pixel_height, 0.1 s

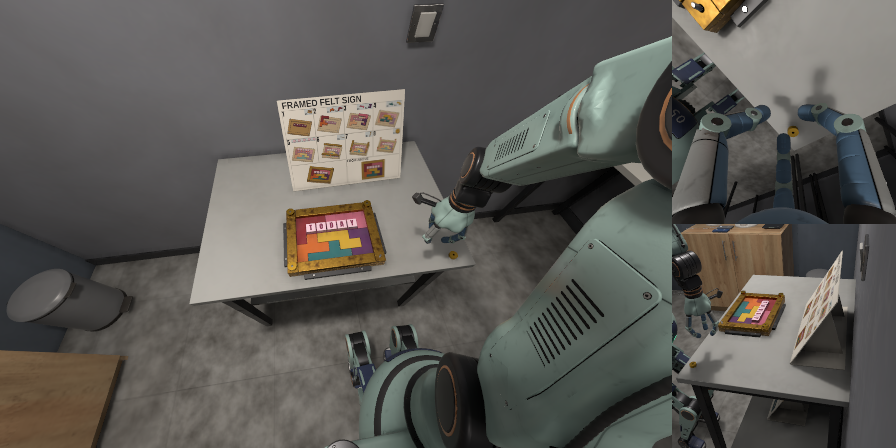R 281 553 309, -1 100 1, 83 0 55, 37, tips 0 -26 146, 23 14 147, -23 13 147. Base. Camera 656, 0 85 53, 100 0 0

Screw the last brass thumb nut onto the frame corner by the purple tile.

R450238097500447498501t500501500i500500500m500500500 B500500500
